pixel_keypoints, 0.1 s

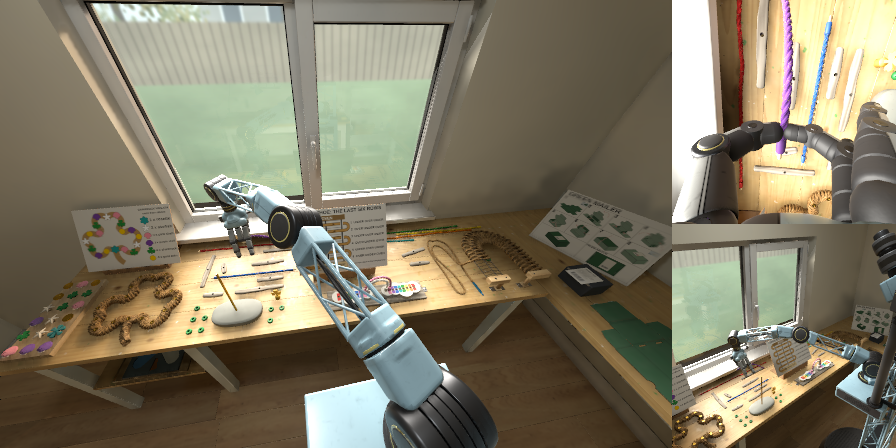R -419 66 1060, 14 75 65, 19 62 -76, 0, tips 0 -13 157, 30 106 171, 0 9 160, -30 95 176. Base. Camera 906, 0 -76 -65

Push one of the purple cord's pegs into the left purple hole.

R391480451405509454404513453t500515490i500502499m500475482r500500500 B500500500
